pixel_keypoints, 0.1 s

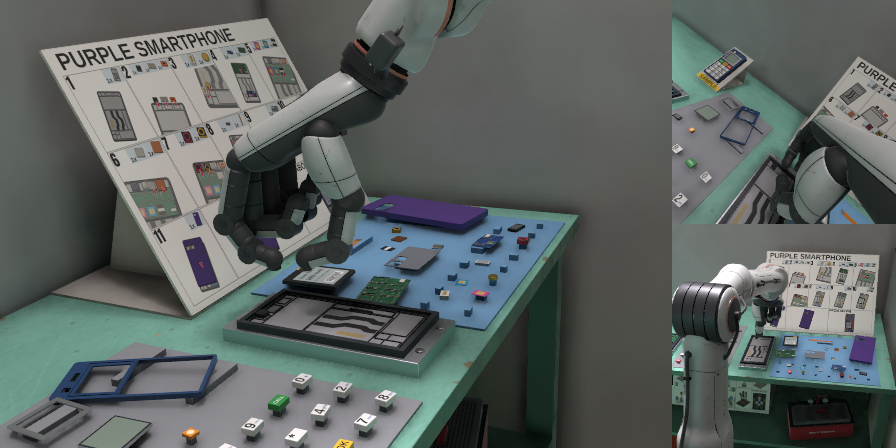R -44 45 773, 3 98 19, -96 -3 29, 3, tips 25 48 154, 26 82 156, 9 61 105, -14 57 93, -30 56 85. Base. Camera 1098, -5 -95 -30

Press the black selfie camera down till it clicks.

R446384505458570503440569502t501504498i500496498m500500499r500500499l500500499 B500500500
